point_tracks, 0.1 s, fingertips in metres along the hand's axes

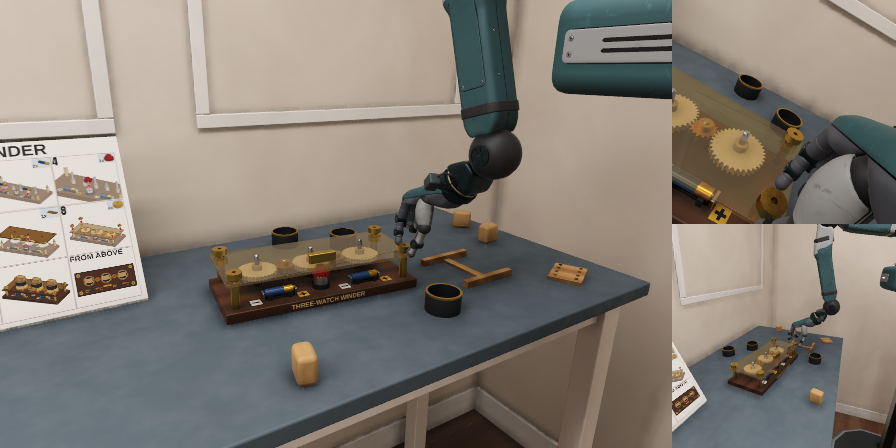R 126 35 877, -28 91 32, -35 -40 85, 18, tips 15 24 125, 15 70 126, 7 44 74. Base. Camera 385, 1 -95 -31
0: (427.2, 180.5, 0.839)
1: (409.5, 247.1, 0.861)
2: (399.7, 237.9, 0.893)
3 thumb: (0.015, 0.024, 0.125)
4 index: (0.015, 0.070, 0.126)
5 middle: (0.007, 0.044, 0.074)
base: (0.000, 0.000, 0.000)

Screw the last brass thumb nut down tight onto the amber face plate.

0: (422.3, 180.4, 0.834)
1: (410.2, 247.6, 0.862)
2: (398.3, 238.2, 0.892)
